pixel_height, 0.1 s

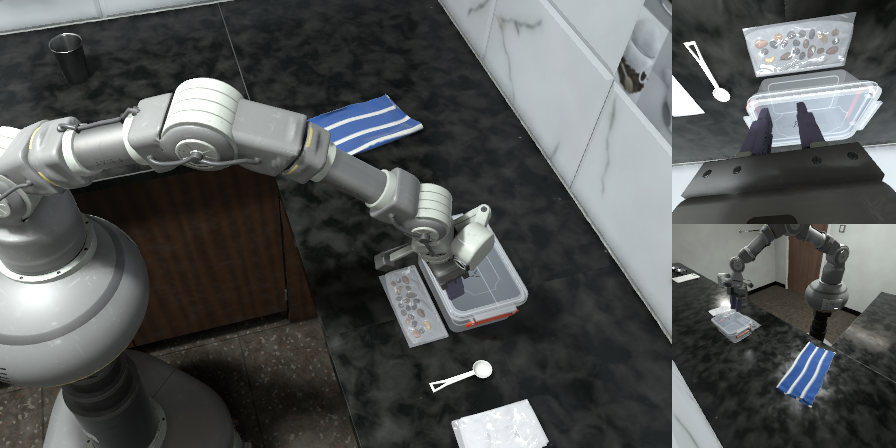R 206 971 676, 29 95 12, -37 0 93, 36. Camera 1082, 1 77 64, 100 -1 0

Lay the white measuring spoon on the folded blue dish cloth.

R459313101499502500500
